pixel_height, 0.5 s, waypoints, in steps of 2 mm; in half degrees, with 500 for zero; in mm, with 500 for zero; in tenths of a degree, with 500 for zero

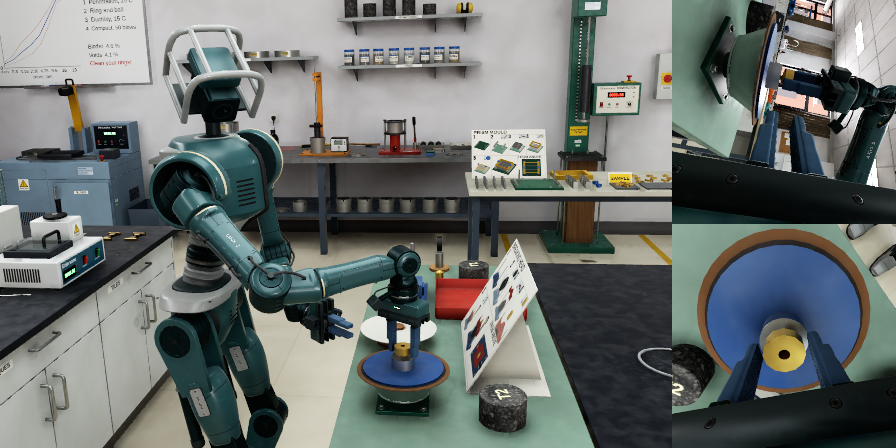R 133 668 1436, 0 100 0, -76 -1 65, 49. L 7 676 1567, 66 0 -75, 0 -100 0, 15. Base. Camera 1564, -1 25 97, 100 3 0

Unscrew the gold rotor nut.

R402347448500424499480 L346329444500501500500 B500500500
